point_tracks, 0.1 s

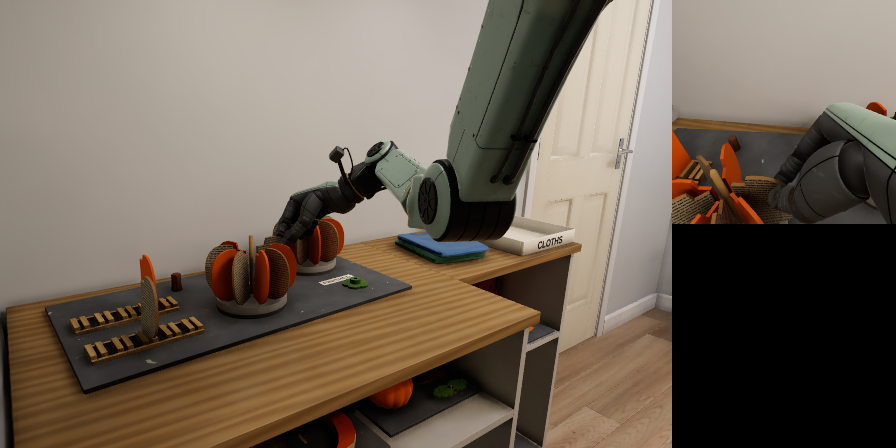R -109 35 941, -55 81 -20, -56 -18 80, 0, tips 19 47 149, 22 65 151, 8 52 80, -13 50 72. Base. Camera 386, 2 -97 -24
0: (314.3, 193.4, 0.966)
1: (283.5, 241.5, 0.933)
2: (278.9, 239.5, 0.949)
3: (0.019, 0.047, 0.149)
4: (0.022, 0.065, 0.151)
5: (0.008, 0.052, 0.080)
6: (-0.013, 0.050, 0.072)
base: (0.000, 0.000, 0.000)

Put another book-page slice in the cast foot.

0: (314.1, 196.8, 0.968)
1: (283.5, 245.1, 0.935)
2: (278.9, 243.0, 0.951)
3: (0.021, 0.054, 0.147)
4: (0.023, 0.057, 0.148)
5: (0.008, 0.052, 0.081)
6: (-0.013, 0.049, 0.072)
